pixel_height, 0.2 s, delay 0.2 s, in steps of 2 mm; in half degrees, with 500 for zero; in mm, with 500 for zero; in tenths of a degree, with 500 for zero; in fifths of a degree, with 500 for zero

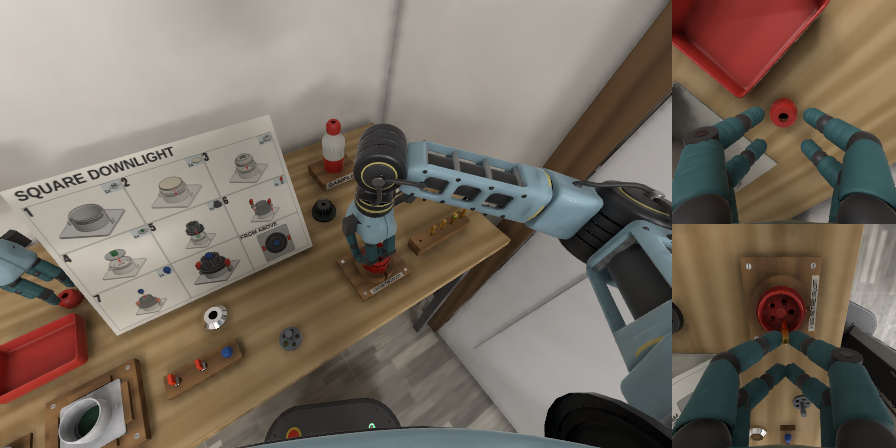R 59 457 283, 0 100 -1, 51 -1 -86, 3, tips 19 -8 131, 19 11 132, -19 7 130, -19 -5 130. L -548 499 225, 0 100 0, -97 0 23, 35, tips 18 26 131, 19 -26 131, -19 -26 131, -19 26 131. Base. Head -6 53. Camera 1324, 0 80 60, 100 0 0

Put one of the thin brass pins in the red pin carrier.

R364255422500500500497t500505498i500491497m500494498r500506497 L048287412500500500499t500500500i500501500m500500500r500500500 B500500500
